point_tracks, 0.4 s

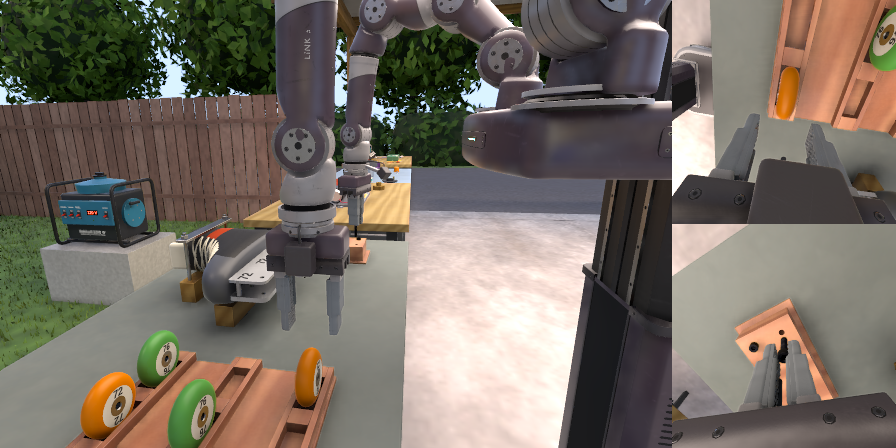R 53 -11 985, 1 97 25, -48 22 -85, 12. L -32 124 477, 2 97 25, -98 -3 20, 52. Base. Camera 353, -2 -97 -25
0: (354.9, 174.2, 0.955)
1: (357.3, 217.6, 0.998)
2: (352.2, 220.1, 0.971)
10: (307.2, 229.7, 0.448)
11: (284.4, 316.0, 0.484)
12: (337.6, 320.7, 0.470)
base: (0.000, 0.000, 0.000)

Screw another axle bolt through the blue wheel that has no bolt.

0: (343.2, 156.2, 0.903)
1: (342.9, 203.1, 0.943)
2: (344.9, 204.6, 0.924)
10: (307.0, 229.6, 0.448)
11: (284.3, 316.0, 0.484)
12: (337.5, 320.7, 0.470)
